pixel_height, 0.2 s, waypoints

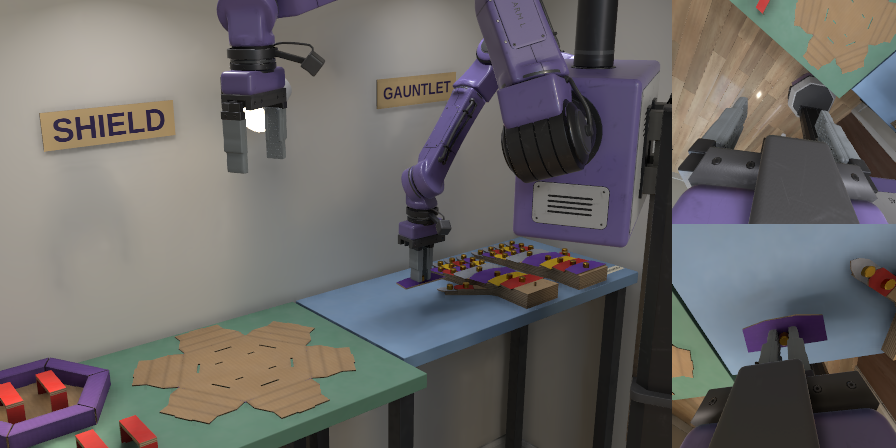R 175 594 1614, -1 100 0, 82 1 58, 14. L -115 220 1091, 0 100 0, 44 0 90, 94. Base. Camera 687, 0 28 96, 100 2 0

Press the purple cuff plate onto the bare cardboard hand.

R451270094500501499495 L256156467 B500500500
